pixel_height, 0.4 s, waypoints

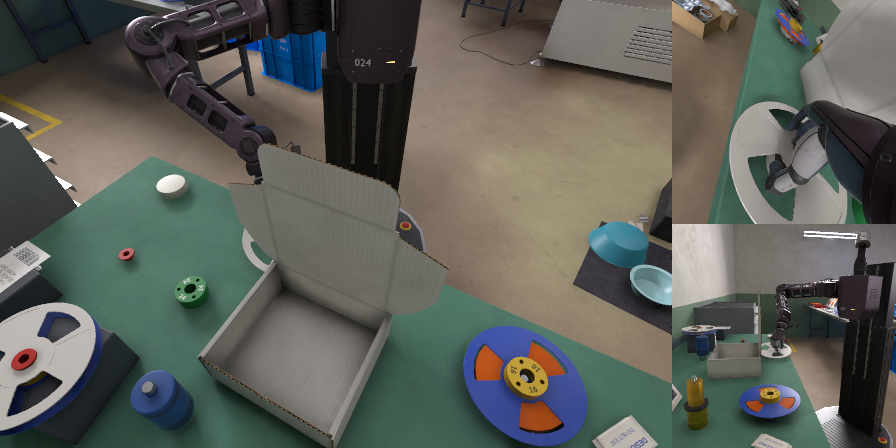R -93 592 504, 0 100 0, 54 0 -84, 31, tips 13 9 92, 13 70 92, 5 37 63, -9 34 55, -19 34 49. Base. Camera 617, -1 74 67, 100 1 0

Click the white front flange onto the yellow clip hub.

R295230033500495500502t500498501i500501501m500500500r500501500l500500499 B500500500
